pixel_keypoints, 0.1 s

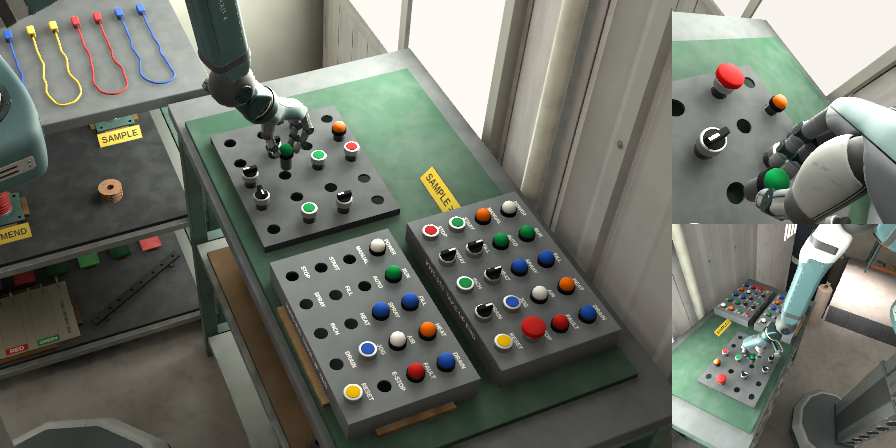R -93 -141 1753, -2 69 72, 79 -43 44, 21, tips 16 28 124, 21 64 125, 4 64 126. Camera 1276, 2 -69 -72

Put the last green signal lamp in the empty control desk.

R458312475452394478465386474t500509498i500496499m501495498
